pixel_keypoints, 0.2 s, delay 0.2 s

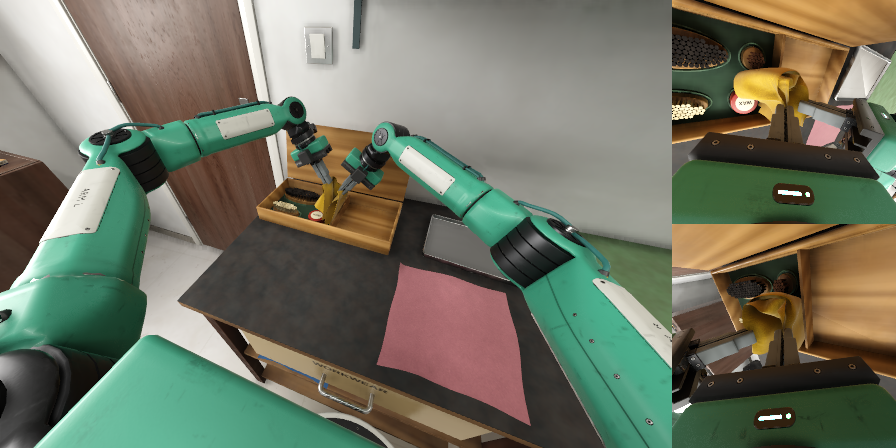R 24 -107 699, -53 49 70, 77 62 16, 2. L -28 -136 705, 46 77 45, 81 -15 -57, 2. Camera 521, 0 -74 -67

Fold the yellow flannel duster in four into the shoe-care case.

R553433514526469515529472512 L493400499514451499510453492
